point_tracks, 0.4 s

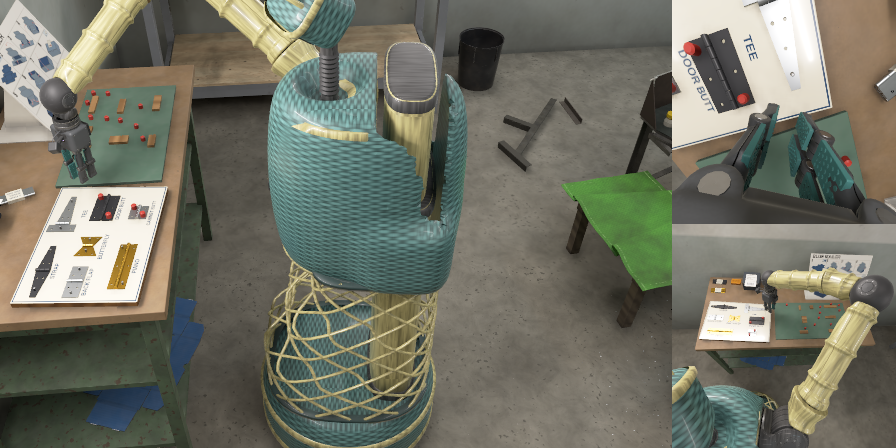R -674 -140 1848, 1 75 67, -85 -35 40, 24. Base. Camera 1208, 0 -74 -67
0: (69.5, 132.6, 1.768)
1: (87.2, 172.8, 1.839)
2: (75.6, 167.5, 1.857)
base: (0.000, 0.000, 0.000)

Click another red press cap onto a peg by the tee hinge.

0: (58.2, 118.1, 1.819)
1: (75.7, 157.7, 1.891)
2: (64.5, 152.6, 1.908)
